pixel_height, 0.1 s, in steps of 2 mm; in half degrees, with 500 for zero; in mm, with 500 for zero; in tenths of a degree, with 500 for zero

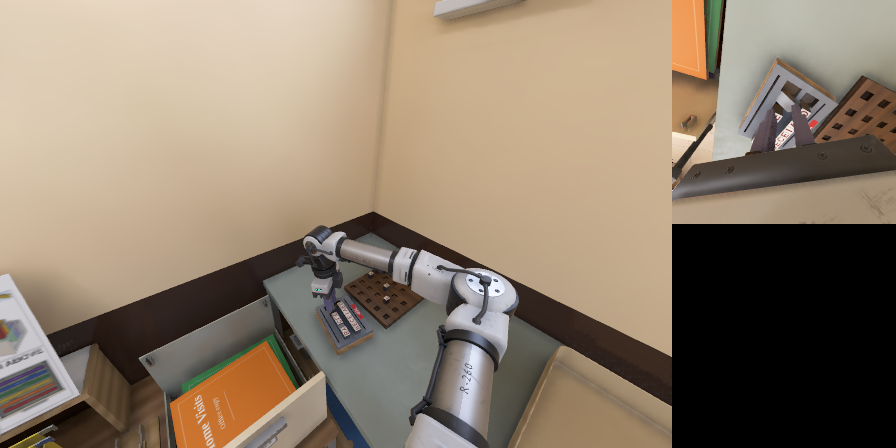R -15 546 477, 13 99 -4, 28 0 96, 22. Base. Camera 1426, 0 49 87, 100 0 0

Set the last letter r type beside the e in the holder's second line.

R330302439500473496500 B500500500
